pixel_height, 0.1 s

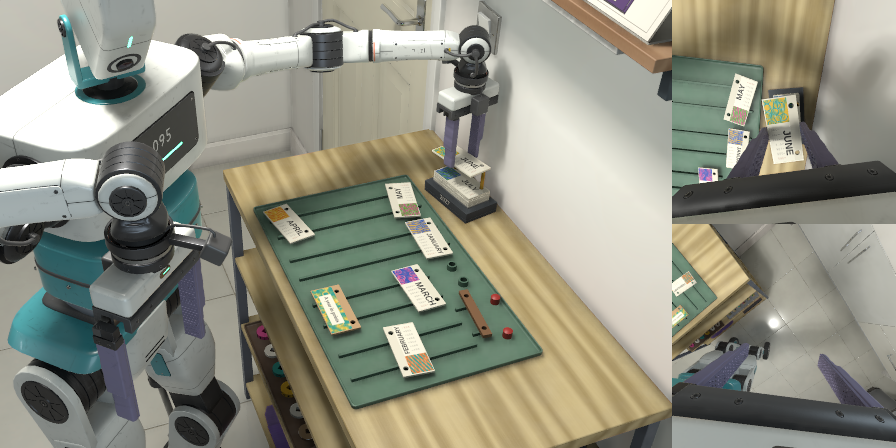R -196 744 693, 0 100 0, -41 0 -91, 128. L 274 1028 1567, -1 100 -1, 81 2 58, 57. Base. Camera 1149, 0 61 79, 100 0 0

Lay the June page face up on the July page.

R161365405 L464155118502507499495 B500500500
